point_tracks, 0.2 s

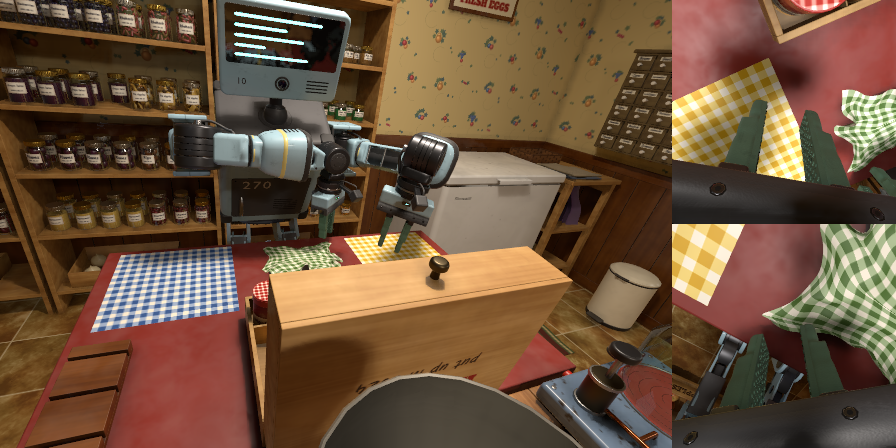R -29 19 900, -10 89 45, -42 37 -83, 28. L 122 44 732, -27 88 39, -93 -34 12, 29. Base. Camera 468, 11 -89 -45
0: (328.5, 189.7, 0.846)
1: (328.4, 226.7, 0.919)
2: (320.8, 233.4, 0.880)
10: (408.0, 194.2, 0.685)
11: (378.8, 238.9, 0.735)
12: (399.1, 246.4, 0.729)
base: (0.000, 0.000, 0.000)

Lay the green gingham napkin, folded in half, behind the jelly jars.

0: (330.7, 190.6, 0.850)
1: (330.0, 227.4, 0.923)
2: (322.3, 233.9, 0.884)
10: (407.1, 194.3, 0.682)
11: (378.7, 239.3, 0.734)
12: (399.1, 247.0, 0.725)
